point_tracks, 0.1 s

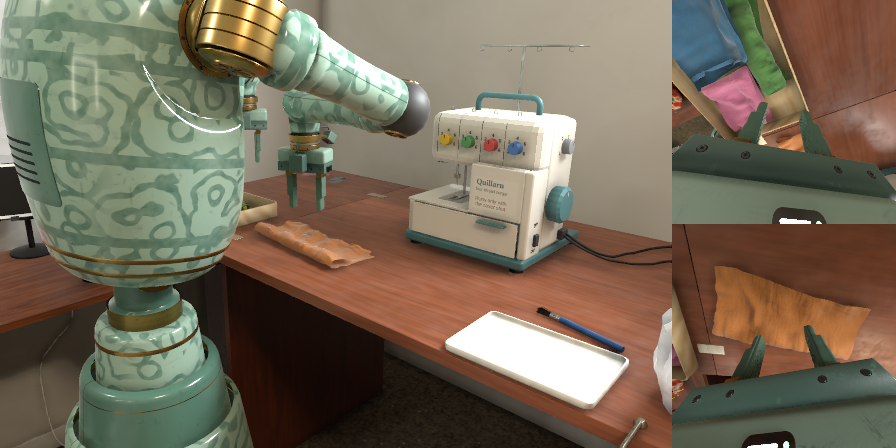R -64 -46 1199, 1 95 30, 91 11 -39, 55. L -229 -169 1397, -1 95 30, 99 -4 14, 46. Base. Camera 416, 0 -95 -31
0: (304.1, 147.4, 1.162)
1: (290.7, 200.4, 1.214)
2: (321.2, 203.8, 1.184)
10: (243.0, 108.5, 1.361)
11: (258.1, 156.2, 1.402)
12: (232.0, 156.7, 1.392)
base: (0.000, 0.000, 0.000)

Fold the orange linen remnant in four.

0: (295.4, 149.7, 1.188)
1: (284.0, 200.7, 1.245)
2: (311.0, 205.4, 1.207)
10: (239.8, 107.4, 1.371)
11: (254.8, 155.1, 1.408)
12: (229.0, 154.9, 1.407)
